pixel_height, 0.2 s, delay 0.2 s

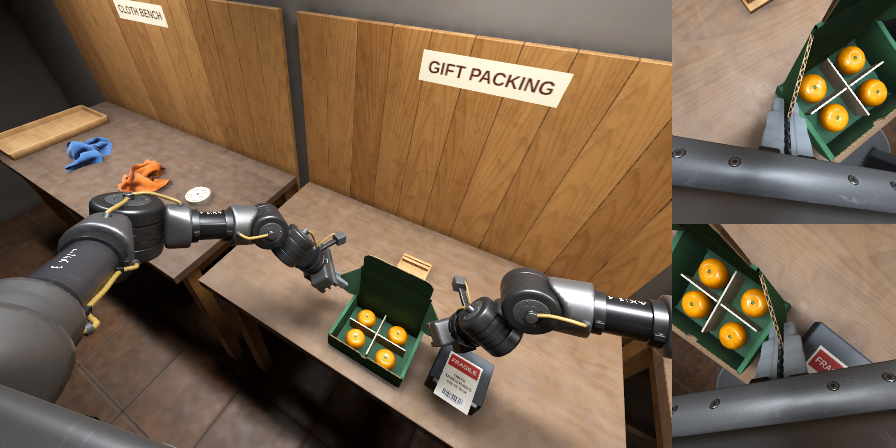R 235 668 322, -11 91 41, 96 0 26, 3. L 17 678 459, 54 83 11, 19 1 -98, 3. Base. Head 15 45. Camera 821, 0 71 71, 100 0 0

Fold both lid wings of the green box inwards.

R425331150505552499501 L344289141504447495501 B500500500 E500501
